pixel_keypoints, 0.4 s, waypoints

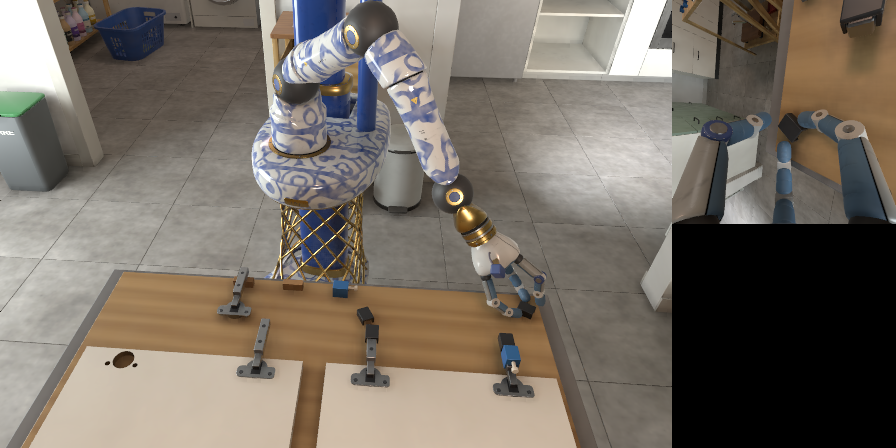R 358 146 959, 58 80 13, -58 30 75, 37, tips 0 -25 147, 23 14 146, -24 14 146. Base. Camera 1549, 0 -78 -62

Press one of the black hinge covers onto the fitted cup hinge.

R653541501698614506678620495t500508500i494496500m506497500 B500500500
